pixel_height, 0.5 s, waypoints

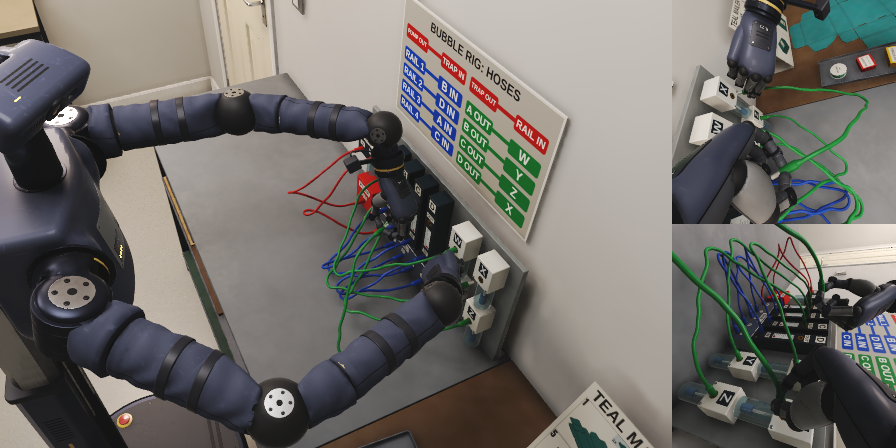R 242 908 730, 66 69 31, -43 0 90, 0, tips 16 37 124, 16 57 125, 7 45 63, -11 43 56, -22 42 51. L 97 886 859, -29 95 7, -69 -26 68, 0, tips 18 -36 106, 19 -56 108, 7 -45 63, -11 -43 56, -22 -42 51. Base. Camera 1157, 0 71 71, 100 0 0

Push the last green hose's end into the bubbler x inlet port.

R461285247500500500500t503526489i505473487m500500500r500499500l501500500 L381231271t502486492i503513492m500500500r500500500l500500500 B500500500
